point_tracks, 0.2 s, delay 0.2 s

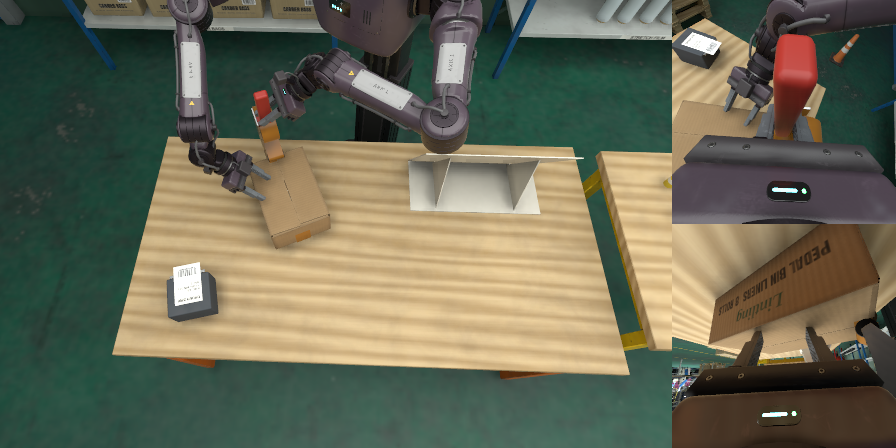R -219 -112 1182, 67 40 62, 16 -90 41, 61. L -199 -288 1053, -77 41 48, -35 -91 21, 22. Base. Camera 1153, -1 -41 -91
0: (229.1, 166.6, 1.108)
1: (259.3, 197.8, 1.166)
2: (265.6, 174.6, 1.199)
10: (293.4, 90.4, 0.995)
11: (258.8, 109.4, 1.058)
12: (263.6, 122.6, 1.049)
base: (0.000, 0.000, 0.000)

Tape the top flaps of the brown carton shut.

0: (230.2, 168.7, 1.118)
1: (259.8, 199.4, 1.178)
2: (266.0, 176.7, 1.210)
10: (299.7, 107.3, 0.980)
11: (264.6, 126.3, 1.040)
12: (267.1, 133.3, 1.038)
